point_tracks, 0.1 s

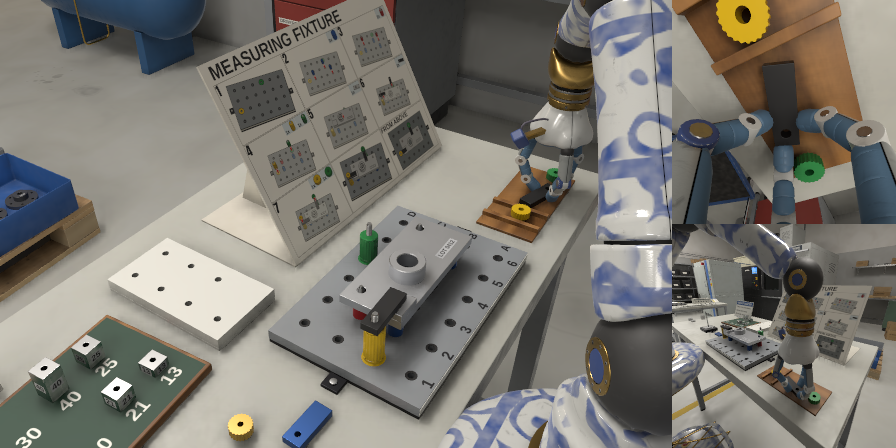R 343 -59 1035, 1 81 59, -3 -59 81, 24, tips 0 -19 146, 17 10 146, -18 10 145. Base. Camera 593, -1 -80 -60
0: (562.4, 119.3, 0.964)
1: (551.5, 193.8, 1.018)
2: (543.6, 179.0, 1.053)
3: (0.000, -0.019, 0.146)
4: (0.017, 0.010, 0.146)
5: (-0.018, 0.010, 0.145)
base: (0.000, 0.000, 0.000)

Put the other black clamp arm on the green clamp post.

0: (562.4, 119.3, 0.964)
1: (550.1, 191.1, 1.024)
2: (544.9, 181.4, 1.047)
3: (0.000, -0.010, 0.142)
4: (0.004, 0.002, 0.140)
5: (-0.007, 0.004, 0.140)
